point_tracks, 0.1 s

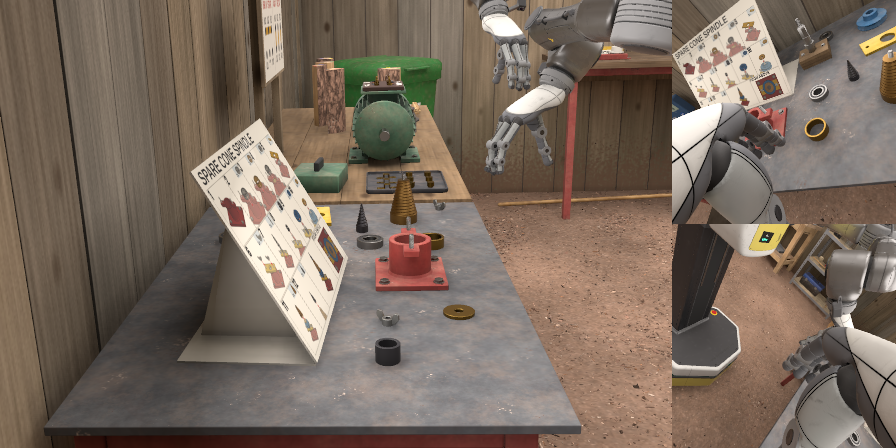R 389 -319 1710, 3 96 29, 22 27 -94, 104, tips 9 -10 133, 25 112 135, 6 113 135, -11 113 131. L 347 -117 1455, 3 96 29, 92 -14 37, 104, tips 9 10 133, 25 -112 135, 6 -113 135, -11 -113 131. Base. Camera 474, -3 -96 -29
0: (511.8, 24.0, 1.676)
1: (498.1, 77.1, 1.768)
2: (522.4, 82.5, 1.652)
3: (0.009, -0.010, 0.133)
4: (0.025, 0.112, 0.135)
5: (0.006, 0.113, 0.135)
6: (-0.011, 0.113, 0.131)
10: (520.6, 97.6, 1.420)
11: (545.1, 157.6, 1.478)
12: (490.7, 165.1, 1.432)
13: (0.009, 0.010, 0.133)
14: (0.025, -0.112, 0.135)
15: (0.006, -0.113, 0.135)
16: (-0.011, -0.113, 0.131)
base: (0.000, 0.000, 0.000)

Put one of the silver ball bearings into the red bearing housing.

0: (511.8, 24.0, 1.676)
1: (498.2, 77.0, 1.768)
2: (522.5, 82.5, 1.652)
5: (0.007, 0.113, 0.135)
10: (520.8, 97.5, 1.420)
11: (545.2, 157.6, 1.477)
12: (490.8, 165.0, 1.432)
base: (0.018, 0.038, -0.067)
